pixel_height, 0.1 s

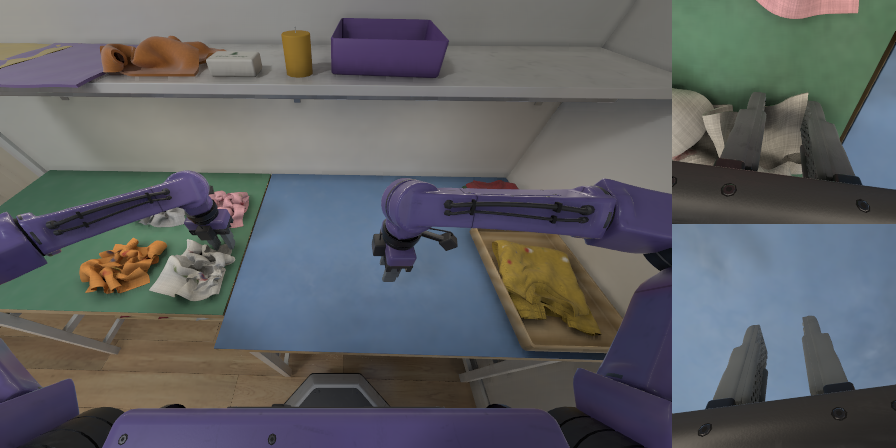R 120 463 253, 0 100 -1, 0 -1 -100, 32. L -326 536 375, 0 100 0, 100 0 5, 32. Base. Head 0 50. Camera 555, 0 77 64, 100 0 0

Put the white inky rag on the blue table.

R387268091 L223243019500500500468 B500500500
